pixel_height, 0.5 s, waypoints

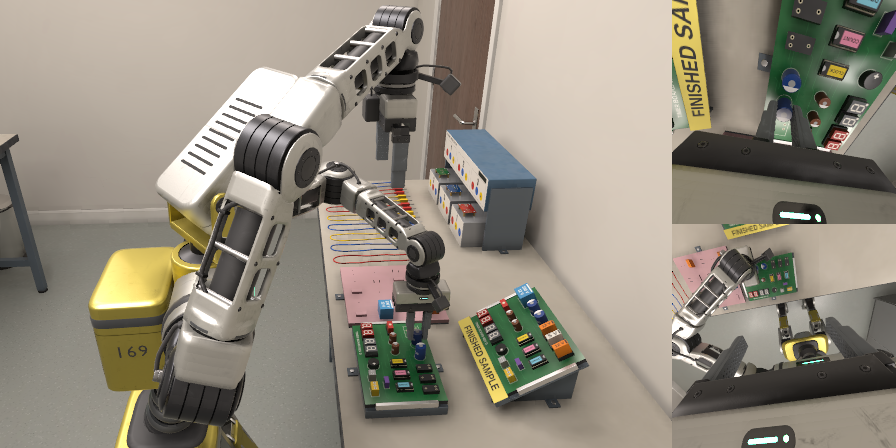R 89 317 822, 0 100 0, 12 0 -99, 110. L 182 744 937, 0 100 0, -100 0 -8, 20. Base. Camera 793, 0 46 89, 100 -1 0

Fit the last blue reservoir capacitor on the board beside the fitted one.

R389165476 L416339030500500500480
